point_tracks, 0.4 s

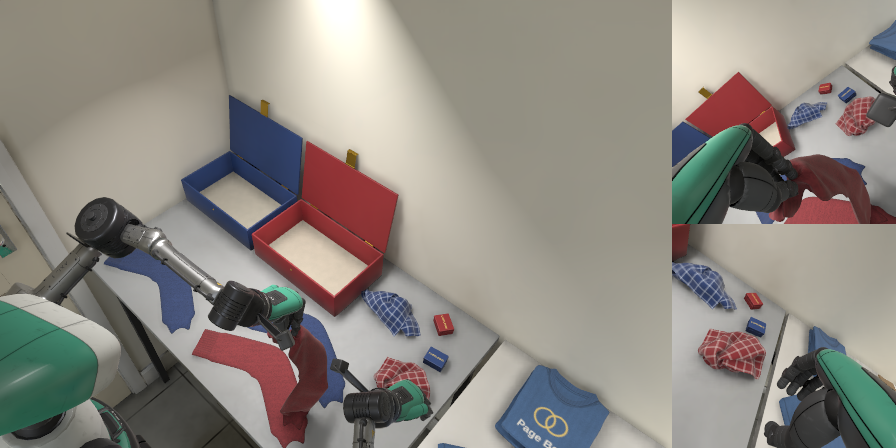R 127 389 1074, 1 69 73, 79 -45 42, 40, tips 15 19 124, 21 74 125, 4 74 125, -13 74 122, -28 77 109. L -92 212 1037, 0 68 73, -63 57 -53, 0, tips 15 -38 125, 22 -52 126, 1 -50 126, -12 -47 122, -28 -49 109. Base. Camera 1205, -1 -69 -73
0: (401.6, 384.6, 0.987)
1: (385.8, 420.3, 1.062)
2: (407.3, 402.9, 1.087)
3: (0.015, 0.019, 0.124)
4: (0.021, 0.074, 0.125)
5: (0.004, 0.074, 0.125)
6: (-0.013, 0.074, 0.122)
7: (-0.028, 0.077, 0.109)
10: (284.2, 294.7, 0.949)
11: (285.3, 333.1, 1.031)
12: (292.1, 326.3, 1.042)
13: (0.015, -0.038, 0.125)
14: (0.022, -0.052, 0.126)
15: (0.001, -0.050, 0.126)
16: (-0.012, -0.047, 0.122)
17: (-0.028, -0.049, 0.109)
base: (0.000, 0.000, 0.000)

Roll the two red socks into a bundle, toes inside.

0: (401.7, 384.6, 0.987)
1: (385.8, 420.4, 1.062)
2: (407.4, 402.9, 1.087)
3: (0.015, 0.018, 0.124)
4: (0.021, 0.075, 0.125)
5: (0.004, 0.075, 0.125)
6: (-0.012, 0.075, 0.122)
10: (278.2, 296.1, 0.974)
11: (279.9, 333.5, 1.057)
12: (286.5, 326.8, 1.067)
13: (0.019, -0.074, 0.107)
14: (0.019, -0.031, 0.116)
15: (0.004, -0.040, 0.120)
17: (-0.028, -0.050, 0.109)
